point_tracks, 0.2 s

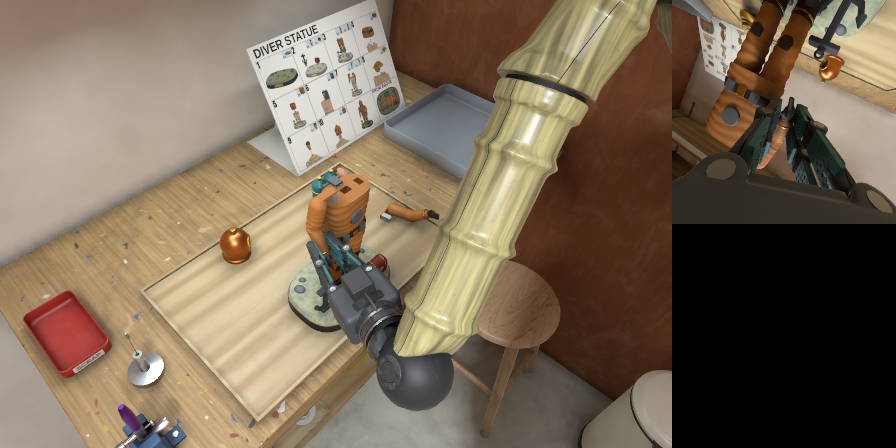R -13 46 694, -45 -52 73, -87 45 -21, 18. Base. Camera 725, 3 -69 -73
0: (365.7, 305.8, 0.606)
1: (337.1, 247.8, 0.698)
2: (315.0, 259.7, 0.690)
base: (0.000, 0.000, 0.000)

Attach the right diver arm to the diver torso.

0: (365.0, 308.3, 0.610)
1: (331.5, 253.1, 0.700)
2: (319.9, 259.3, 0.695)
